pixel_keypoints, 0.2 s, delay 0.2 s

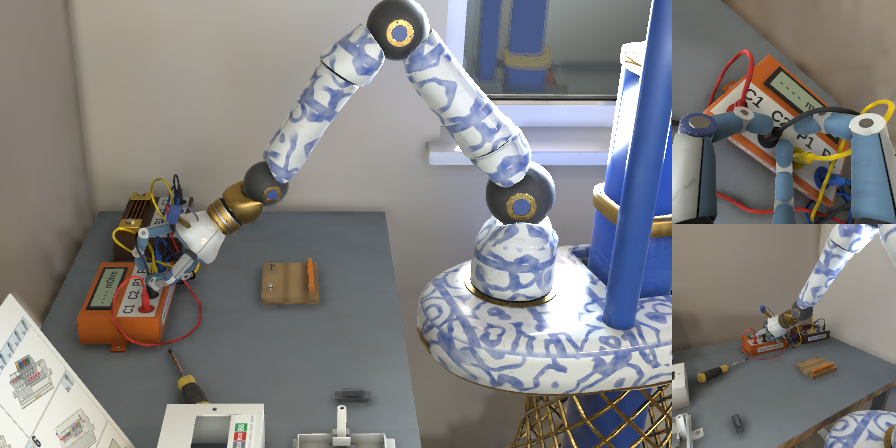R -312 88 1525, -79 61 6, -26 -42 87, 22, tips 0 -20 133, 17 9 132, -16 10 133. Base. Camera 833, 1 -90 -44

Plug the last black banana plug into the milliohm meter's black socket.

R367510499313586498309566501t500498500i503503500m497501500 B500500500
